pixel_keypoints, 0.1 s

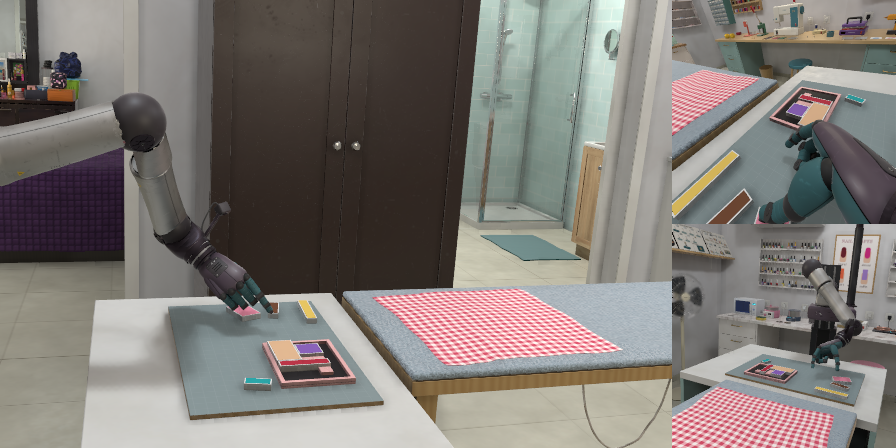R -164 161 1616, 53 68 52, 52 23 -83, 57, tips 15 -2 124, 14 95 125, 6 44 74, -10 40 66, -22 39 59. Base. Camera 604, 6 -97 -23

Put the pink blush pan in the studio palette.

R376557527401601526417615532t500501500i500500500m500500500r500500500l501500500 B500500500
